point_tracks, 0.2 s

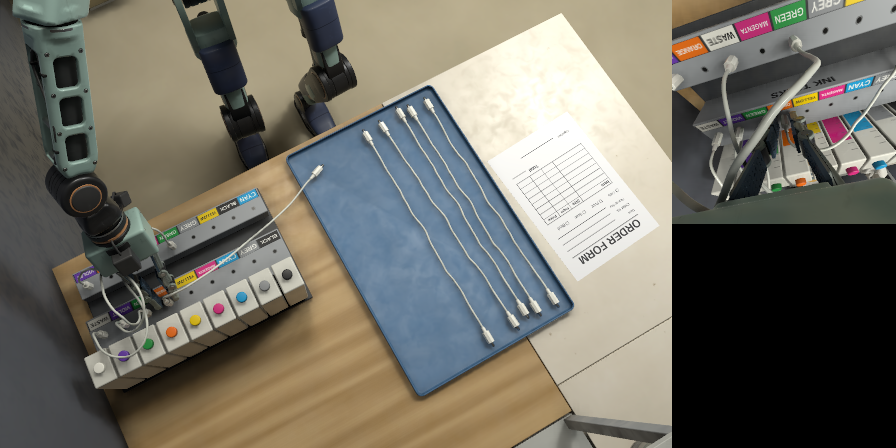R -307 123 1059, 21 62 75, 89 -44 11, 21. Base. Camera 1160, 0 -26 -96
0: (129.0, 253.1, 0.969)
1: (150.4, 298.0, 1.057)
2: (171.7, 287.7, 1.061)
base: (0.000, 0.000, 0.000)

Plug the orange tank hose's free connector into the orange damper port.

0: (124.8, 247.6, 0.955)
1: (146.9, 293.6, 1.043)
2: (168.4, 283.1, 1.048)
